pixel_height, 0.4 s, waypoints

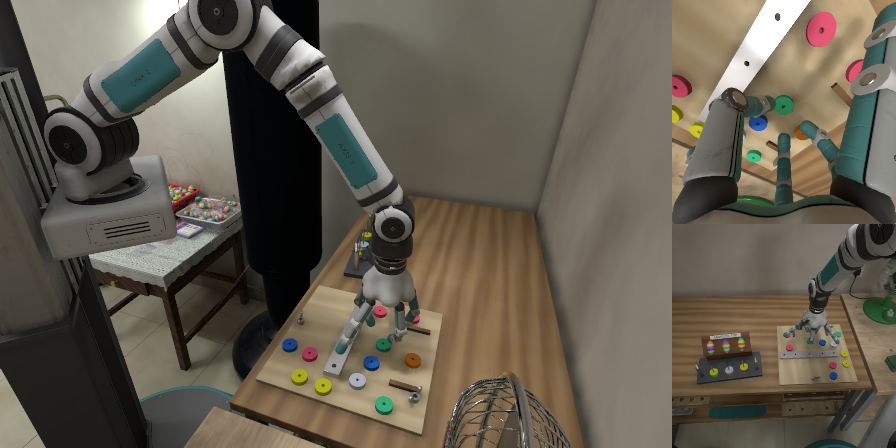R 104 547 591, 0 100 1, 84 1 -54, 44, tips 0 -30 146, 113 -37 129, 18 24 146, -17 24 146, -112 -36 129. Camera 612, 0 46 89, 100 -1 0

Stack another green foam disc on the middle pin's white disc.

R383333044499500500499t500501500i500500500m500500500r500499500l501500501
